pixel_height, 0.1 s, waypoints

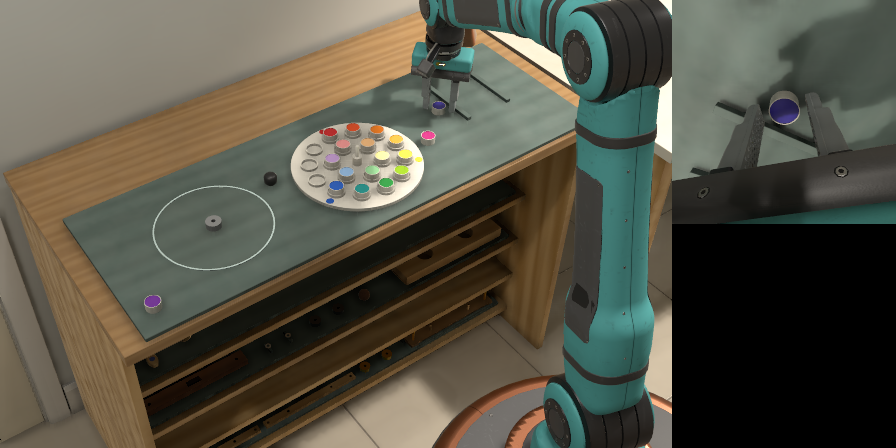R 185 1094 1487, 0 100 0, -97 0 25, 40. Camera 1123, -1 69 72, 100 2 0

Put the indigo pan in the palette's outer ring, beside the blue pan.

R438103029500500499479
